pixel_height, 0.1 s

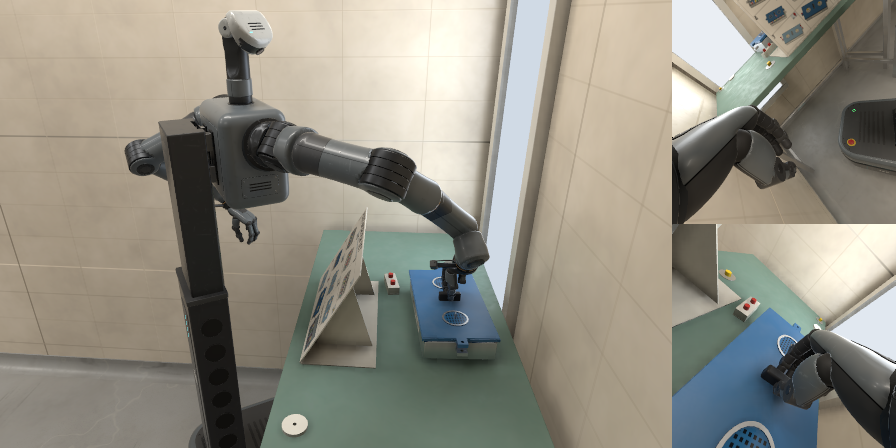R 310 716 1132, 1 100 3, 3 -3 100, 10, tips 16 34 123, 25 60 124, 6 60 125, -14 42 57. L -353 780 1628, 0 100 0, -94 0 34, 19, tips 17 -29 123, 25 -65 124, 6 -64 124, -13 -40 67. Base. Camera 810, 0 40 91, 100 1 0

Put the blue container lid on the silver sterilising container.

R449292095500500500490t506535483i498482492m500481490r500500500 L244238030500500500501t501500500i500500500m500500500r500500500 B500500500
